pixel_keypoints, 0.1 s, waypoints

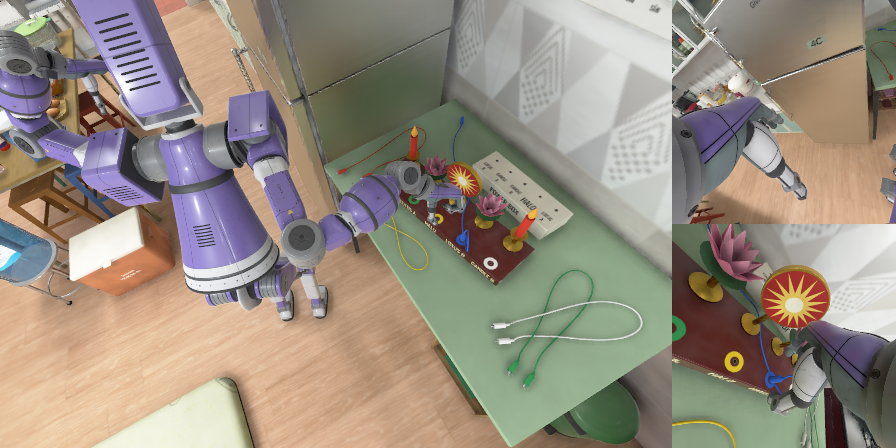R 316 -23 902, 34 76 56, 90 -43 4, 43, tips 15 7 120, 15 87 121, 6 43 74, -10 40 66. L -619 -362 912, 17 49 85, -50 79 -36, 96, tips 15 12 123, 21 -106 124, 4 -106 125, -13 -107 122. Base. Camera 924, -17 -49 -85

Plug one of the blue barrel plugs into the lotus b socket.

R603436507602495502619482502t500504494i500495492m500500498r500500500 L248251500268330500298290500 B500500501
